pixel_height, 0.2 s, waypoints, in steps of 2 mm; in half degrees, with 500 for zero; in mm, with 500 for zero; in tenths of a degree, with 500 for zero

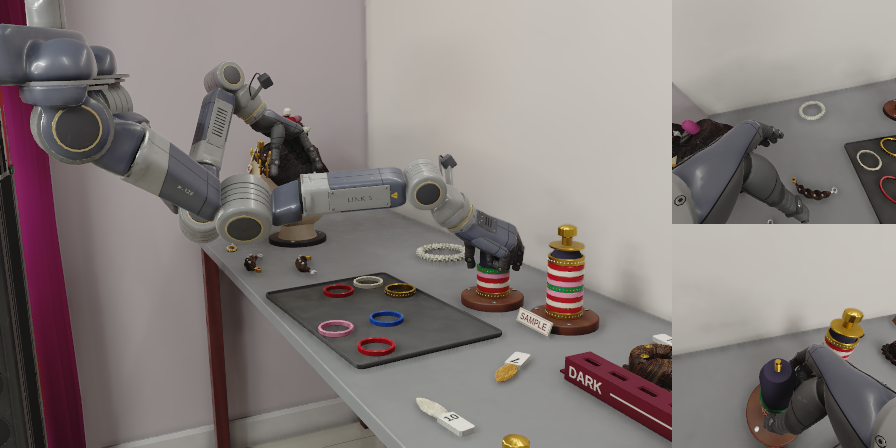R 280 373 1270, 13 84 52, 97 0 -25, 45, tips 15 4 125, 15 83 126, 6 44 68, -10 41 60, -22 40 55. L -93 228 1547, 22 94 -26, -75 0 -66, 96, tips 15 12 123, 21 -106 124, 4 -106 125, -13 -107 122, -28 -104 102. Base. Camera 1209, -1 22 97, 100 3 0

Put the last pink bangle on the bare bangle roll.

R494263418500500500501t500502500i500505500m500500503r500498503l501499502 L295167491 B500500500
